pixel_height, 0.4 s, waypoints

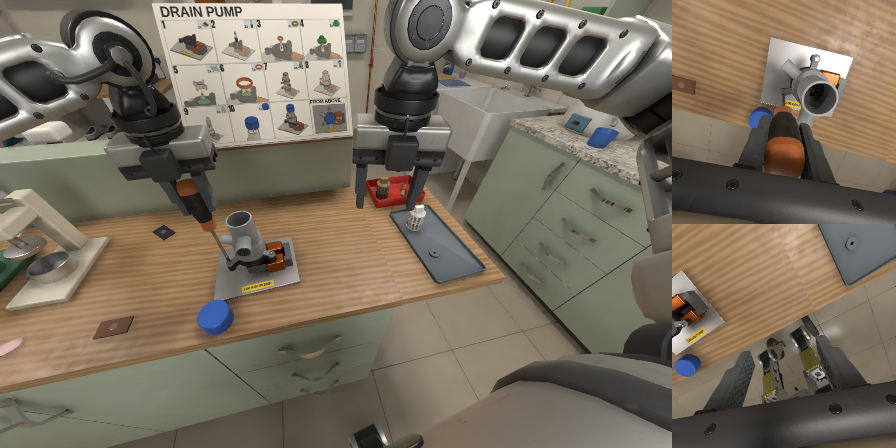R 78 217 279, 0 100 0, 100 0 -7, 68. L -233 239 295, -1 100 3, 96 0 26, 29. Base. Head -20 44. Camera 469, 0 69 72, 100 0 0

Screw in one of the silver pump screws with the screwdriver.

R384199252 L196200238500510500471 B500500500 E501500
